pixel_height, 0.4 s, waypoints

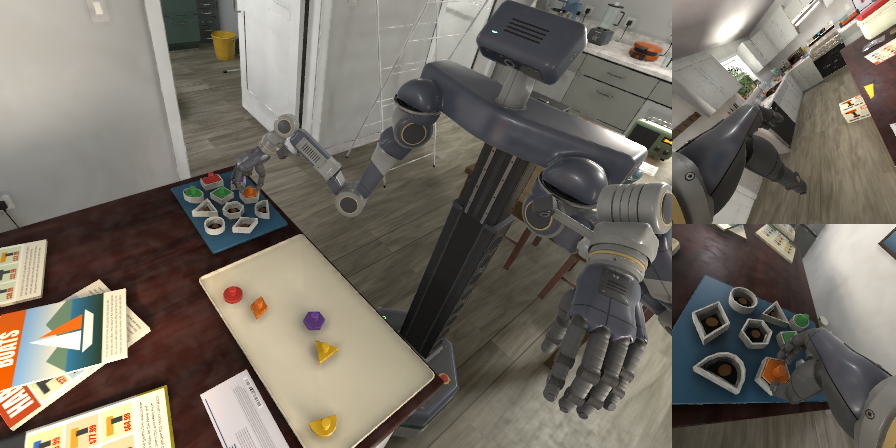R -191 763 985, -1 100 -5, -97 -2 -26, 36, tips 15 21 125, 24 72 125, 6 72 126, -10 40 64, -22 39 58. L 318 412 227, -22 91 -36, 47 42 78, 96, tips 15 12 123, 21 -106 124, 4 -106 125, -13 -107 122, -28 -104 102. Base. Camera 821, 8 67 74, 99 -12 0

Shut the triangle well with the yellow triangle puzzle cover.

R262205086501487500499t500500500i499500499m500499499r500500502l501500501 L552366409 B500500500
